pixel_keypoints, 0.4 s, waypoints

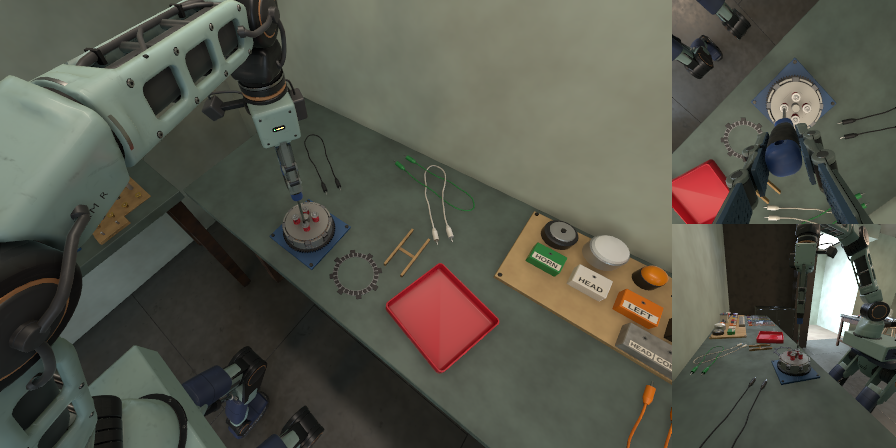R -86 -91 580, 8 53 84, -36 -78 52, 31. Base. Camera 689, -9 -53 -84

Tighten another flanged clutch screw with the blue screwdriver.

R440358510458443513452420505 B500500500
